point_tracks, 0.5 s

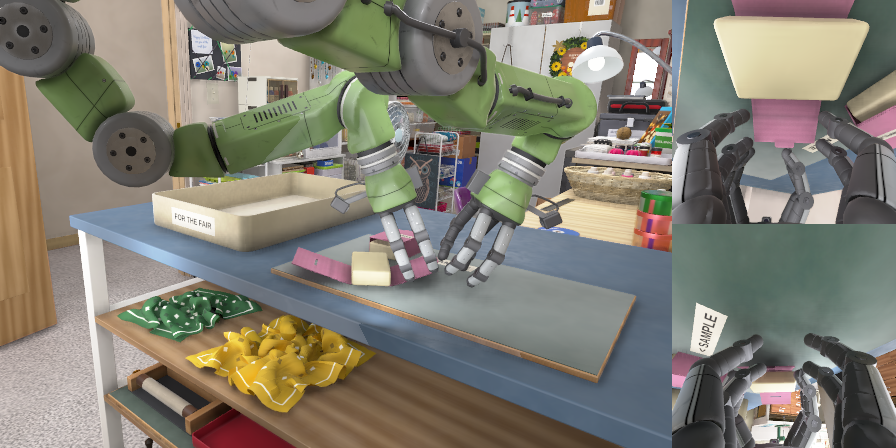R 184 60 710, -47 85 24, -4 25 -97, 45, tips 18 -31 147, 18 30 147, -18 30 147, -18 -30 146. L 124 52 736, 38 90 22, 4 -25 97, 76, tips 18 46 146, 18 -46 147, -18 -45 146, -18 47 146. Base. Camera 1117, 2 -97 -25
0: (502.8, 194.2, 0.681)
1: (453.7, 256.4, 0.741)
2: (462.7, 271.2, 0.679)
3: (0.018, -0.031, 0.147)
4: (0.018, 0.030, 0.147)
5: (-0.018, 0.030, 0.147)
6: (-0.018, -0.030, 0.146)
10: (387.6, 185.5, 0.710)
11: (411.4, 247.5, 0.782)
12: (418.9, 267.2, 0.689)
13: (0.018, 0.046, 0.146)
14: (0.018, -0.046, 0.147)
15: (-0.018, -0.045, 0.146)
16: (-0.018, 0.047, 0.146)
base: (0.000, 0.000, 0.000)

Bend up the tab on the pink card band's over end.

0: (503.8, 195.5, 0.681)
1: (456.2, 258.4, 0.742)
2: (465.2, 273.0, 0.679)
6: (-0.018, -0.030, 0.147)
10: (388.6, 185.7, 0.711)
11: (408.6, 248.0, 0.787)
12: (415.9, 269.6, 0.687)
13: (0.018, 0.049, 0.146)
14: (0.018, -0.050, 0.147)
15: (-0.018, -0.050, 0.146)
16: (-0.018, 0.050, 0.147)
